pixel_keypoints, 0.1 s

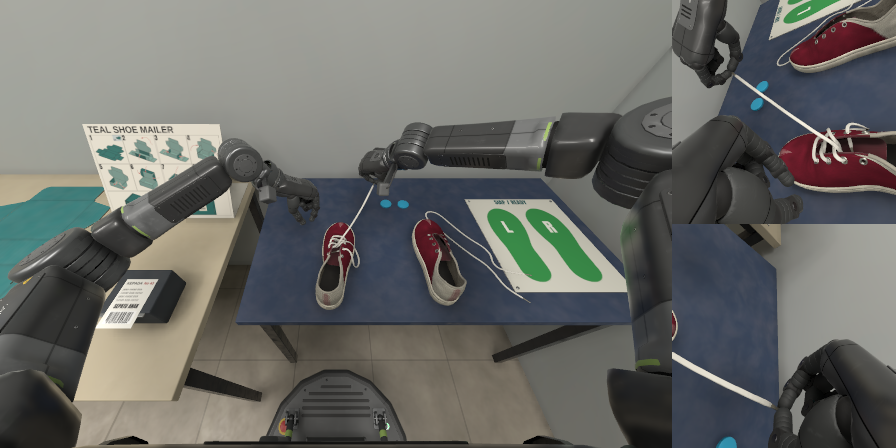R 118 -125 671, 26 33 91, -81 -44 39, 0, tips 18 40 107, 19 52 109, 7 44 65, -10 42 57, -22 41 52. L -76 -14 591, 5 71 70, -88 36 -30, 2, tips 15 -34 125, 16 -59 126, 6 -44 74, -10 -40 66, -21 -39 60. Base. Head 0 46. Camera 603, 0 -66 -76

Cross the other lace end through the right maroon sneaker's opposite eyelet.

R533401500t501506497i501495497m500500501r500499501l501499500 L467438496469498496478490503t500500500m500500500r500500500l500500500 B500500500
